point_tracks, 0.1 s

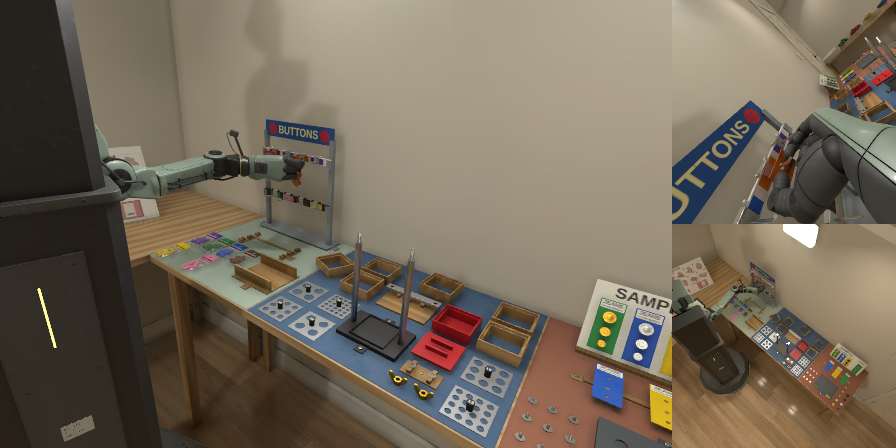R -129 -208 1242, 64 -17 75, 77 27 -59, 12, tips 22 33 128, 23 77 130, 8 53 88, -13 48 79. Base. Camera 552, 4 -93 -36
0: (268.6, 162.4, 1.151)
1: (292.9, 159.9, 1.251)
2: (299.7, 161.5, 1.232)
3: (0.022, 0.033, 0.128)
4: (0.023, 0.077, 0.130)
5: (0.008, 0.053, 0.088)
6: (-0.013, 0.048, 0.079)
base: (0.000, 0.000, 0.000)

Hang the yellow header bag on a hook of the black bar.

0: (268.4, 162.4, 1.151)
1: (292.9, 159.9, 1.251)
2: (299.5, 161.5, 1.232)
3: (0.022, 0.033, 0.129)
4: (0.023, 0.079, 0.130)
5: (0.008, 0.053, 0.089)
6: (-0.014, 0.048, 0.080)
